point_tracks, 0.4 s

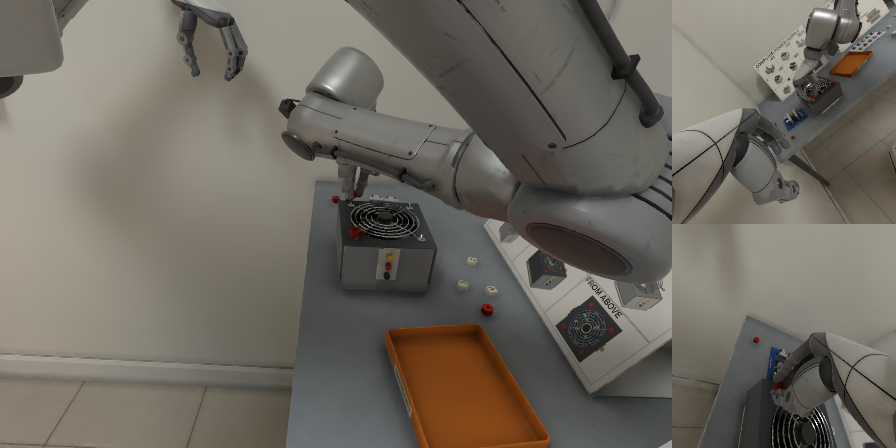R 28 -59 739, -4 84 54, 36 -49 80, 8, tips 17 38 134, 26 63 135, 6 61 135, -11 47 60. L -234 -290 800, -6 86 50, -99 -10 5, 49, tips 13 -18 134, 25 -84 135, 6 -84 135, -11 -84 131. Base. Camera 438, 7 -86 -50
0: (356.1, 122.6, 0.674)
1: (348.5, 192.9, 0.728)
2: (353.8, 186.1, 0.750)
3: (0.017, 0.038, 0.134)
4: (0.026, 0.063, 0.135)
5: (0.006, 0.061, 0.135)
6: (-0.011, 0.047, 0.060)
10: (205.0, -2.6, 0.740)
11: (192.8, 67.8, 0.801)
12: (228.7, 70.9, 0.798)
13: (0.013, -0.018, 0.134)
14: (0.025, -0.084, 0.135)
15: (0.006, -0.084, 0.135)
16: (-0.011, -0.084, 0.131)
base: (0.000, 0.000, 0.000)

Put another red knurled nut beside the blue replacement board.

0: (357.9, 112.3, 0.665)
1: (350.6, 183.2, 0.722)
2: (354.0, 178.4, 0.738)
3: (0.017, 0.057, 0.127)
4: (0.023, 0.052, 0.131)
5: (0.006, 0.055, 0.132)
6: (-0.011, 0.046, 0.060)
10: (205.0, -2.7, 0.739)
11: (192.8, 67.7, 0.801)
12: (228.8, 70.8, 0.797)
15: (0.007, -0.084, 0.135)
